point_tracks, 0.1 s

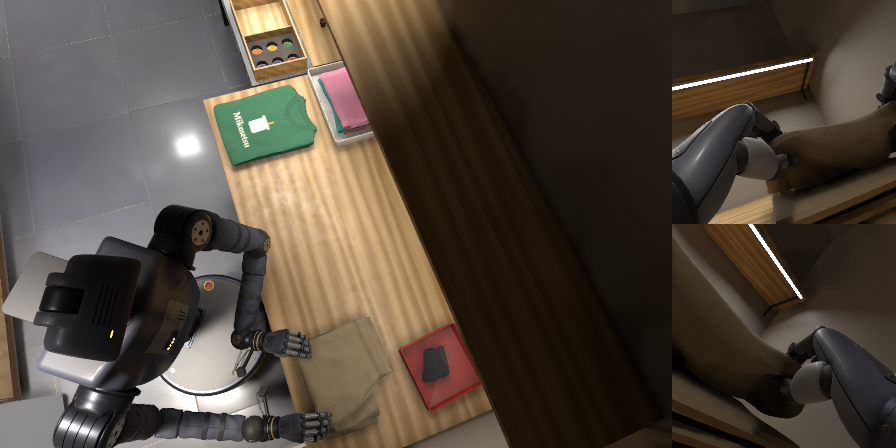R -31 572 1169, 94 5 34, 33 -38 -86, 3, tips 16 41 124, 22 59 127, 4 58 126, -12 51 122, -27 53 110. L -91 404 1219, 92 32 21, -33 38 86, 2, tips 17 -38 125, 20 -55 126, 4 -54 125, -12 -50 121, -27 -50 110. Base. Camera 2136, 7 -31 -95
0: (284.7, 421.3, 1.128)
1: (323.4, 416.3, 1.179)
2: (325.7, 416.6, 1.159)
3: (0.016, 0.041, 0.124)
4: (0.022, 0.059, 0.127)
5: (0.004, 0.058, 0.126)
6: (-0.012, 0.051, 0.122)
7: (-0.027, 0.053, 0.110)
10: (268.1, 343.9, 1.194)
11: (304.5, 354.2, 1.229)
12: (306.3, 353.6, 1.210)
13: (0.017, -0.038, 0.125)
14: (0.020, -0.055, 0.126)
15: (0.004, -0.054, 0.125)
16: (-0.012, -0.050, 0.121)
17: (-0.027, -0.050, 0.110)
base: (0.000, 0.000, 0.000)

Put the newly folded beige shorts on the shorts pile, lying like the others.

0: (283.2, 422.2, 1.133)
1: (322.1, 417.2, 1.181)
2: (324.1, 417.6, 1.163)
3: (0.017, 0.059, 0.116)
4: (0.020, 0.044, 0.121)
5: (0.005, 0.051, 0.123)
6: (-0.013, 0.051, 0.121)
10: (267.1, 344.8, 1.198)
11: (303.5, 355.0, 1.232)
12: (305.1, 354.4, 1.214)
13: (0.021, -0.080, 0.100)
14: (0.019, -0.031, 0.114)
15: (0.005, -0.043, 0.119)
16: (-0.011, -0.048, 0.119)
